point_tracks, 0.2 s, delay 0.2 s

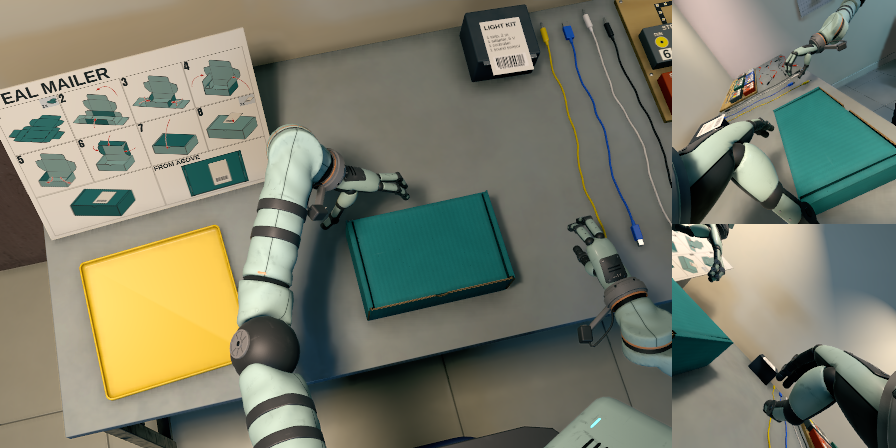R 397 25 1317, -20 -33 92, -22 -90 -37, 27, tips 13 20 104, 18 60 105, 3 60 105. L 47 -17 1297, 7 61 79, -92 34 -18, 81, tips 16 30 91, 18 -110 89, 3 -111 91. Base. Camera 2143, 0 -35 -94
0: (614.2, 266.2, 1.206)
1: (577.5, 251.2, 1.326)
2: (574.3, 225.5, 1.308)
3: (0.013, 0.020, 0.104)
4: (0.018, 0.060, 0.105)
5: (0.003, 0.060, 0.105)
10: (360.3, 162.4, 1.203)
11: (335.1, 222.8, 1.288)
12: (391.9, 201.9, 1.306)
13: (0.016, 0.030, 0.091)
14: (0.018, -0.110, 0.089)
15: (0.003, -0.111, 0.091)
base: (0.000, 0.000, 0.000)

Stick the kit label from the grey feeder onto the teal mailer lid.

0: (614.1, 266.3, 1.206)
1: (577.5, 251.3, 1.326)
2: (574.2, 225.5, 1.308)
3: (0.013, 0.019, 0.104)
10: (360.3, 162.5, 1.203)
11: (348.8, 217.8, 1.292)
12: (378.6, 206.9, 1.302)
13: (0.050, -0.086, 0.062)
14: (0.023, -0.120, 0.082)
15: (0.004, -0.129, 0.086)
